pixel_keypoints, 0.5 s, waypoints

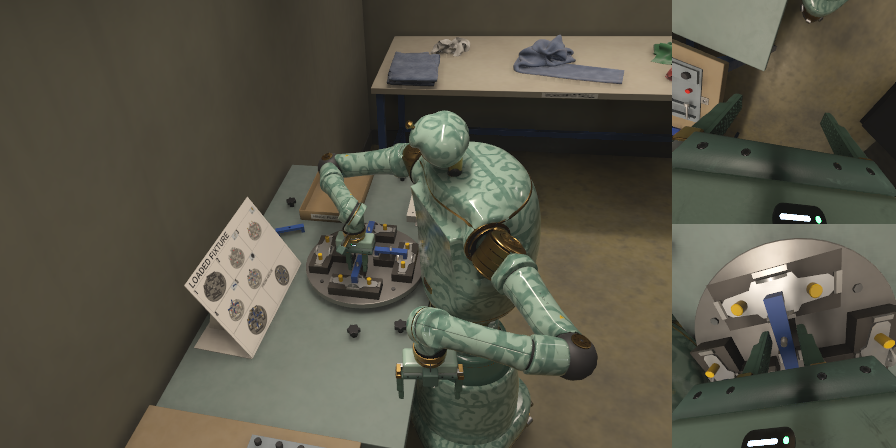R 68 132 1812, 10 79 61, -96 -7 25, 36. L 204 368 1273, 9 79 60, 99 -2 -11, 110. Base. Camera 2126, -9 -79 -61

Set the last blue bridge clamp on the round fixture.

R515503494526551494509547495 L592695500 B500500500
